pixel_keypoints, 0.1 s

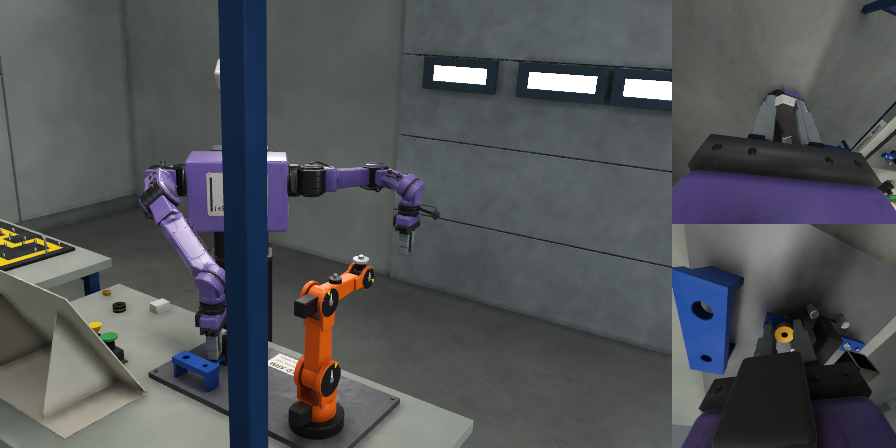R -330 347 1722, -3 95 31, 8 -30 95, 27. L 230 84 2078, -4 95 30, -49 25 -84, 26. Base. Camera 925, 3 -95 -31

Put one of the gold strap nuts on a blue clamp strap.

R377629500379696498378680502 L571485500 B500500500
